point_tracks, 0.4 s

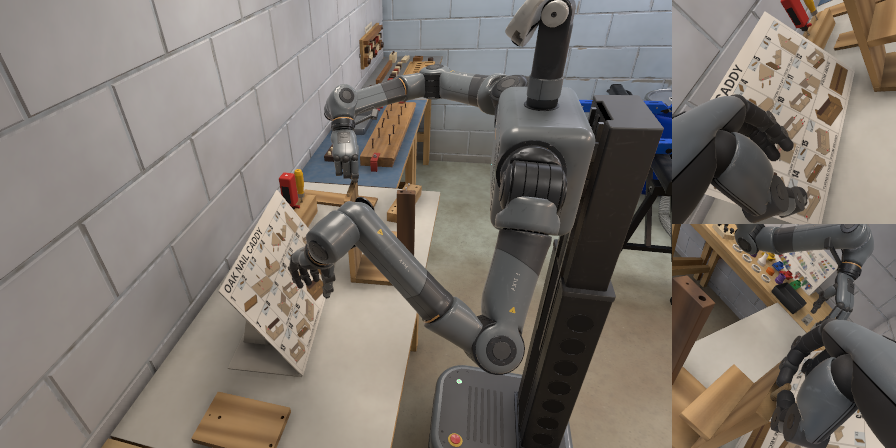R 43 -118 1220, 7 87 48, -4 49 -87, 0, tips 17 35 107, 25 54 109, 6 45 64, -14 43 56. L -37 132 973, 8 82 57, 56 44 -71, 41, tips 17 -18 123, 26 -75 125, 6 -75 125, -15 -75 121. Base. Camera 892, -8 -82 -57
0: (348.3, 137.3, 1.162)
1: (350.7, 178.2, 1.229)
2: (350.6, 181.2, 1.212)
3: (0.017, 0.035, 0.107)
4: (0.025, 0.054, 0.109)
5: (0.006, 0.045, 0.064)
6: (-0.014, 0.043, 0.056)
10: (312.1, 239.6, 0.905)
11: (325.6, 291.1, 0.952)
12: (310.9, 276.4, 0.995)
13: (0.017, -0.018, 0.123)
14: (0.026, -0.075, 0.125)
15: (0.006, -0.075, 0.125)
16: (-0.015, -0.075, 0.121)
base: (0.000, 0.000, 0.000)

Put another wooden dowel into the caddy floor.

0: (348.2, 138.6, 1.165)
1: (350.6, 179.4, 1.231)
2: (350.5, 182.4, 1.214)
3: (0.017, 0.033, 0.107)
4: (0.025, 0.055, 0.108)
6: (-0.013, 0.042, 0.057)
10: (312.0, 239.7, 0.905)
11: (325.5, 291.2, 0.952)
12: (310.7, 276.4, 0.995)
13: (0.017, -0.017, 0.123)
